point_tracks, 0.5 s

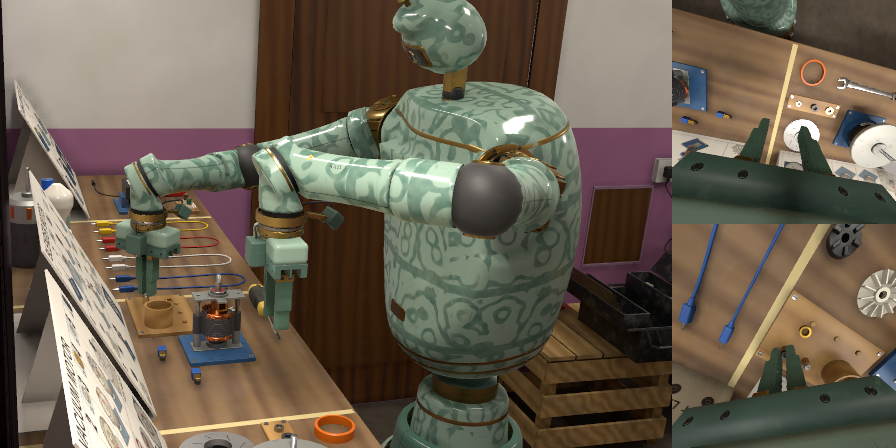R -349 118 1715, -7 95 29, 90 19 -39, 7. L -84 127 1304, -7 96 29, 34 29 -89, 41. Base. Camera 682, 7 -95 -30
0: (147.0, 225.2, 1.680)
1: (140.3, 285.3, 1.721)
2: (152.5, 288.5, 1.710)
10: (279.4, 231.9, 1.269)
11: (281.4, 321.4, 1.277)
12: (269.3, 305.1, 1.331)
base: (0.000, 0.000, 0.000)

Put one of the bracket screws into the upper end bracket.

0: (172.7, 202.5, 1.622)
1: (166.8, 265.6, 1.662)
2: (175.4, 268.2, 1.653)
10: (279.5, 231.9, 1.269)
11: (281.5, 321.4, 1.277)
12: (269.3, 305.1, 1.331)
